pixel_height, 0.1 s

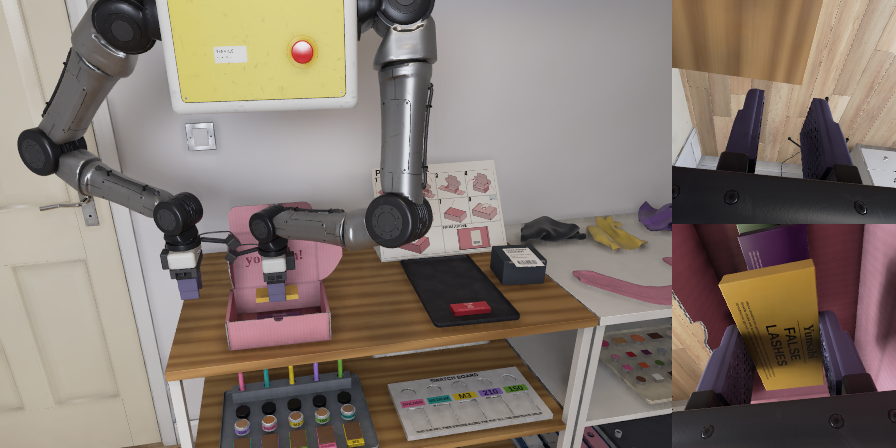R -160 569 1012, 1 100 0, -13 0 99, 49. L -328 500 907, 0 100 0, 13 0 -99, 30. Base. Camera 677, -1 37 93, 100 3 0

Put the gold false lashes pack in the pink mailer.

R277299082500500500497 L190288177 B500500500
